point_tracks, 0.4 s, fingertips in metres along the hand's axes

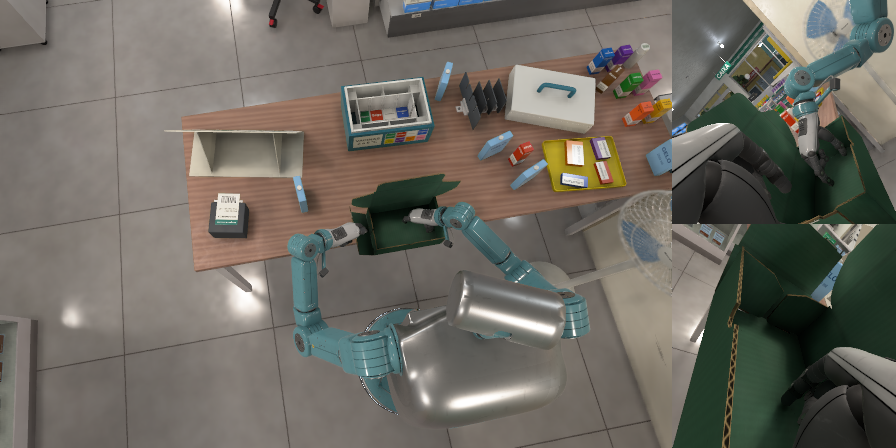R 285 5 1551, -2 29 96, -92 -38 10, 49, tips 15 1 124, 15 86 125, 6 44 72. L 65 39 1381, 34 9 94, -80 54 24, 22, tips 15 -21 124, 15 -71 125, 6 -44 74. Base. Camera 2278, 0 -30 -96
0: (421.9, 214.1, 1.436)
1: (424.0, 228.1, 1.547)
2: (405.9, 220.9, 1.554)
3 thumb: (0.015, 0.001, 0.124)
4 index: (0.015, 0.086, 0.125)
5 middle: (0.006, 0.044, 0.072)
10: (343.2, 232.6, 1.269)
11: (350.1, 238.8, 1.386)
12: (360.8, 231.7, 1.376)
13 thumb: (0.015, -0.021, 0.124)
14 index: (0.015, -0.071, 0.125)
15 middle: (0.006, -0.044, 0.074)
base: (0.000, 0.000, 0.000)

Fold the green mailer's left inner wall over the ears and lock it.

0: (421.4, 216.1, 1.455)
1: (423.6, 229.9, 1.565)
2: (406.5, 223.1, 1.573)
3 thumb: (0.015, 0.005, 0.125)
4 index: (0.015, 0.088, 0.126)
10: (320.4, 228.6, 1.283)
11: (336.3, 234.4, 1.393)
12: (346.4, 229.4, 1.375)
13 thumb: (0.015, -0.023, 0.125)
15 middle: (0.006, -0.044, 0.075)
